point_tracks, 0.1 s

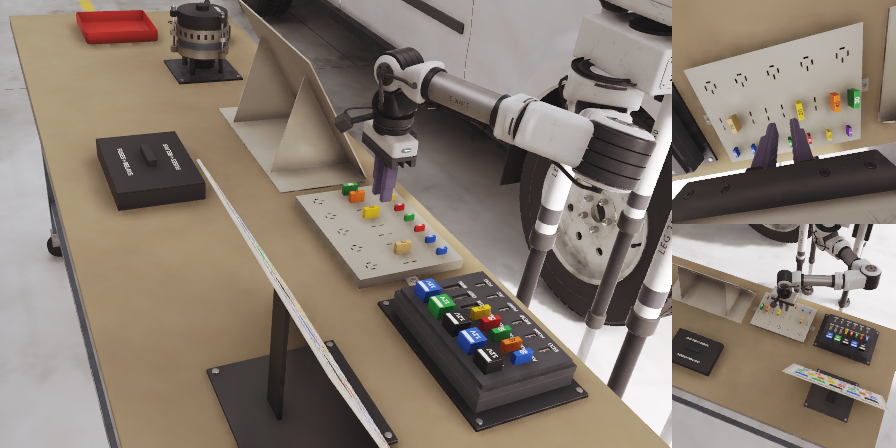R 82 -58 1285, -9 85 52, -42 -51 75, 18. Base. Camera 687, 9 -85 -52
0: (390.1, 128.0, 1.222)
1: (386.5, 195.3, 1.271)
2: (376.5, 185.1, 1.299)
base: (0.000, 0.000, 0.000)

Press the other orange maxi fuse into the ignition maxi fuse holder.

0: (376.1, 118.6, 1.260)
1: (372.9, 184.2, 1.309)
2: (363.6, 174.4, 1.338)
